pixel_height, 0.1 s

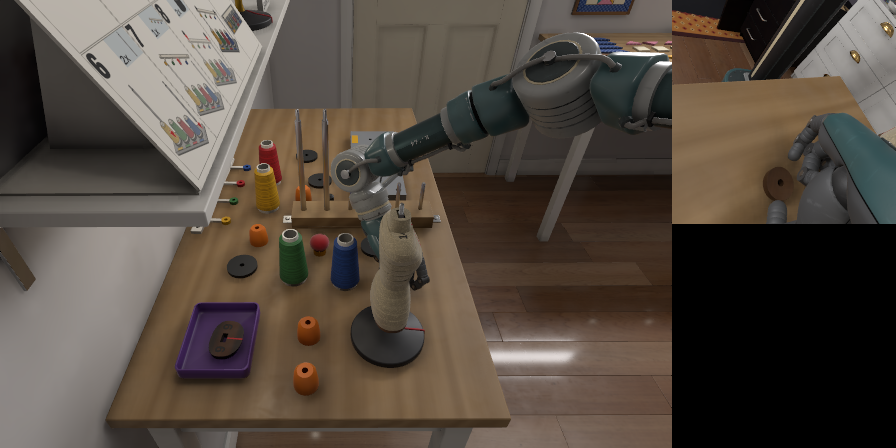R 112 582 549, 1 100 2, 62 1 -79, 27, tips 16 18 106, 16 76 108, 6 44 74, -10 40 66, -22 39 59. Base. Camera 591, 0 63 77, 100 1 0

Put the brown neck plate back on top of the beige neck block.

R396277009500510500501t500500500i500500500m500500501r500500500l500500499 B500500500
